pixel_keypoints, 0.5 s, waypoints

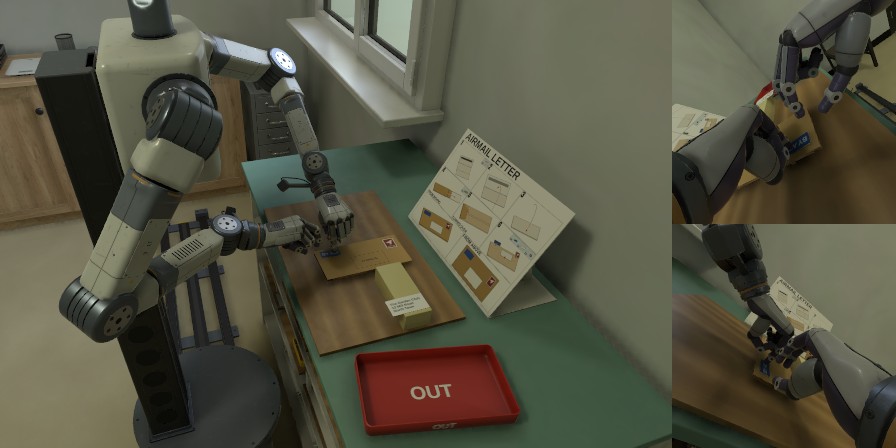R -67 53 1235, 55 53 65, 76 -63 -13, 19, tips 15 30 124, 24 64 125, 6 64 125, -10 40 63, -22 39 57. L -3 61 1283, 13 95 28, -38 -22 90, 0, tips 21 -44 80, 17 -47 124, 7 -44 74, -10 -40 66, -23 -38 59. Base. Camera 854, 2 -80 -60

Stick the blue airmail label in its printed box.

R458523443484568446499549443t500500501i500500500m500501500r500500503l500500501 L487472500491537500494540500t500500500i500501500m500500500r500500500l500500500 B500500500
